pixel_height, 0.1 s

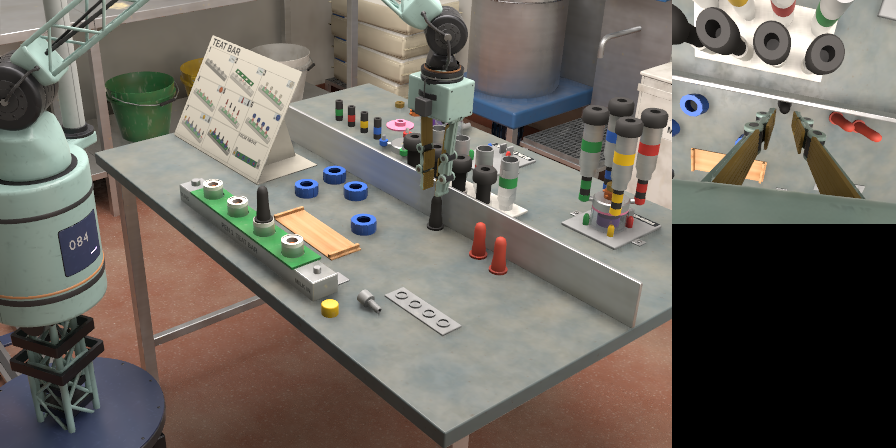R 215 821 1730, -1 100 0, 64 1 -77, 33. Base. Camera 939, 0 47 88, 100 0 0

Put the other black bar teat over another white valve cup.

R434182113500500498500 B500500500
